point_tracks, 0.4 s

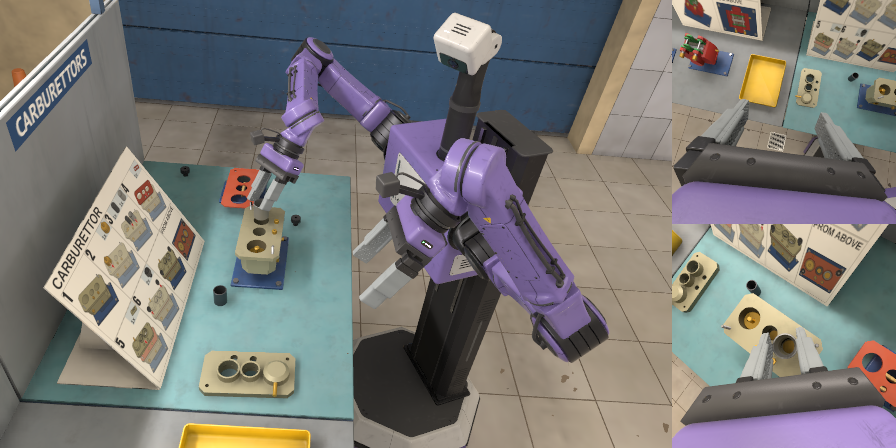R -173 -53 1251, -48 86 19, -69 -50 52, 34. L 47 72 794, -63 67 39, -6 -54 84, 94. Base. Camera 929, 8 -77 -64
0: (283.5, 153.2, 1.228)
1: (266.8, 205.4, 1.237)
2: (252.0, 193.9, 1.265)
10: (425.2, 217.2, 0.748)
11: (363.2, 250.1, 0.842)
12: (372.1, 299.0, 0.746)
base: (0.000, 0.000, 0.000)

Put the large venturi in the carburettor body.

0: (283.4, 154.6, 1.233)
1: (265.6, 205.7, 1.244)
2: (253.4, 196.4, 1.267)
10: (425.3, 217.1, 0.748)
11: (363.2, 250.0, 0.842)
12: (372.1, 298.9, 0.747)
base: (0.000, 0.000, 0.001)
